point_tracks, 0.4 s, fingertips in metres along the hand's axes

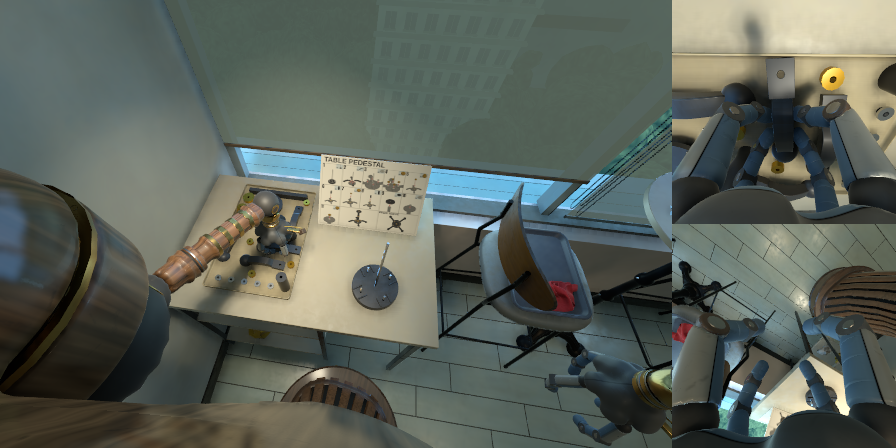R 558 394 659, 0 55 84, -95 -26 17, 80, tips 0 -50 179, 50 0 179, 0 50 179, -50 0 179. L -232 90 1145, -3 55 84, 59 69 -42, 33, tips 0 27 178, 27 -5 177, 4 -26 177, -25 4 177. Base. Camera 1902, 0 -55 -84
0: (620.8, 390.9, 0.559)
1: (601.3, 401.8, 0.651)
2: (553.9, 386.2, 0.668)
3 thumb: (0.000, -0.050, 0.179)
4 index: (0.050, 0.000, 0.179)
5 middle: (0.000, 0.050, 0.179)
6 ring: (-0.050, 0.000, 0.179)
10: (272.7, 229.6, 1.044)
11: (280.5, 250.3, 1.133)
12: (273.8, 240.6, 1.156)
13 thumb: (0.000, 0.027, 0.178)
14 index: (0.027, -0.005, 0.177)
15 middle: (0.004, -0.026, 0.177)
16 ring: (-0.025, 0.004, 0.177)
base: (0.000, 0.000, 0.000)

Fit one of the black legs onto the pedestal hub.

0: (621.1, 391.5, 0.559)
1: (601.4, 402.3, 0.651)
2: (554.1, 386.6, 0.667)
10: (272.1, 226.1, 1.024)
11: (279.2, 246.0, 1.117)
12: (274.2, 239.0, 1.133)
13 thumb: (0.000, 0.007, 0.167)
14 index: (0.000, 0.006, 0.162)
15 middle: (-0.003, -0.001, 0.163)
16 ring: (-0.001, -0.005, 0.163)
